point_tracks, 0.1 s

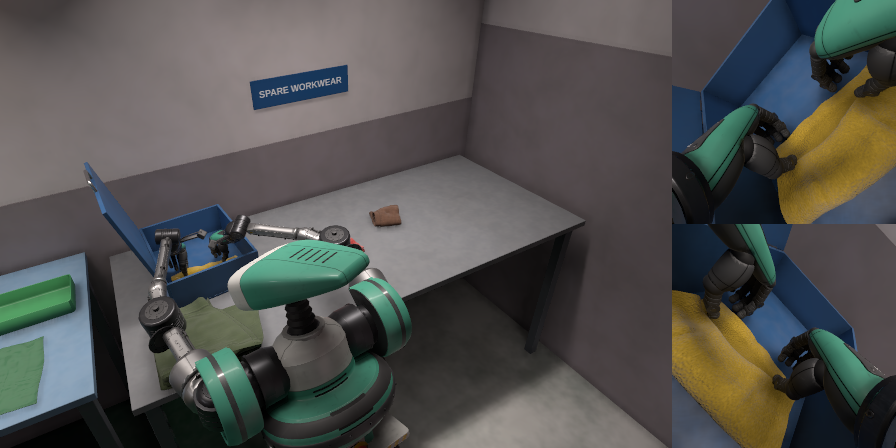R -419 119 1598, -9 77 63, -77 -46 45, 23, tips 16 30 124, 21 68 125, 4 68 125, -12 64 122, -27 66 109. L -531 161 1546, 6 87 48, 34 44 -83, 30, tips 15 -24 124, 21 -69 126, 4 -69 125, -13 -69 121, -28 -71 109. Base. Camera 1003, -4 -84 -55
0: (217.1, 230.7, 1.523)
1: (223.6, 258.7, 1.589)
2: (216.0, 253.0, 1.608)
3: (0.016, 0.030, 0.124)
4: (0.021, 0.068, 0.125)
5: (0.004, 0.068, 0.125)
6: (-0.012, 0.064, 0.122)
7: (-0.027, 0.066, 0.109)
10: (176.1, 239.5, 1.488)
11: (184.3, 272.5, 1.525)
12: (183.6, 265.0, 1.567)
13: (0.015, -0.024, 0.124)
14: (0.021, -0.069, 0.126)
15: (0.004, -0.069, 0.125)
16: (-0.013, -0.069, 0.121)
17: (-0.028, -0.071, 0.109)
base: (0.000, 0.000, 0.000)

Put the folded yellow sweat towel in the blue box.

0: (216.6, 225.2, 1.505)
1: (222.7, 253.4, 1.574)
2: (214.5, 247.0, 1.593)
3: (0.015, 0.027, 0.124)
5: (0.004, 0.069, 0.125)
6: (-0.012, 0.067, 0.122)
7: (-0.027, 0.069, 0.109)
10: (174.3, 233.8, 1.469)
11: (182.5, 267.0, 1.510)
12: (181.7, 259.1, 1.551)
17: (-0.028, -0.072, 0.109)
